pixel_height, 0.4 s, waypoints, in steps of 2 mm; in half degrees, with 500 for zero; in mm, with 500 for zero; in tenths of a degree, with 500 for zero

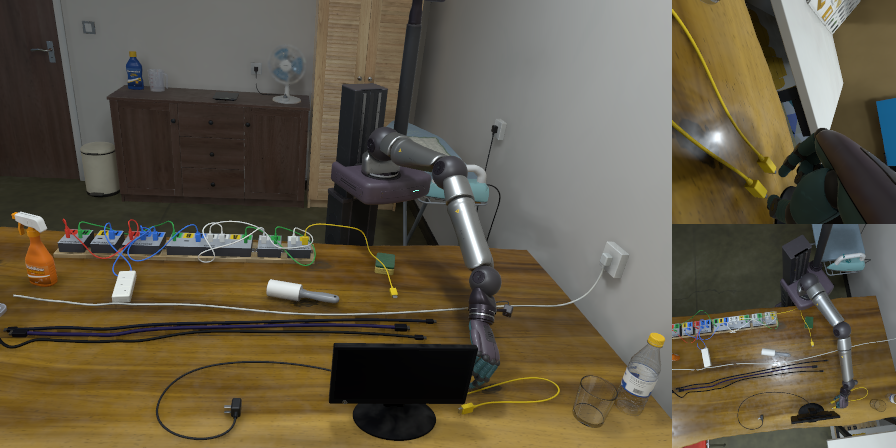R 375 833 932, -45 88 -17, 36 1 -93, 12, tips 15 27 124, 15 66 125, 6 43 75, -10 40 66, -22 39 60. Base. Camera 1647, 3 43 90, 100 -7 0

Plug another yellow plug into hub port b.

R461393383500500499499t500500500i500500500m500500499r500500500l500500500 B500500500
